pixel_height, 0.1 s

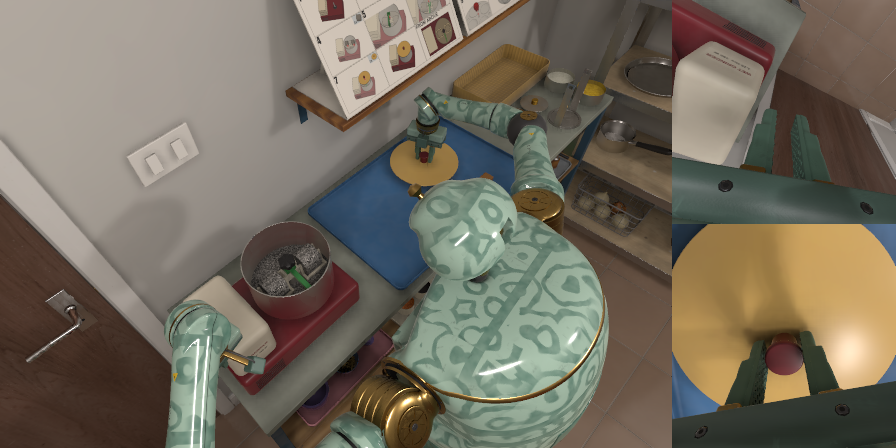R 199 1034 1063, 0 100 1, 89 0 -45, 31. L -282 791 298, -17 98 11, -52 0 -85, 16. Base. Camera 1078, -6 79 61, 100 8 0

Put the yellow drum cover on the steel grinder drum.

R425154076500500500469 L216368287 B500500500
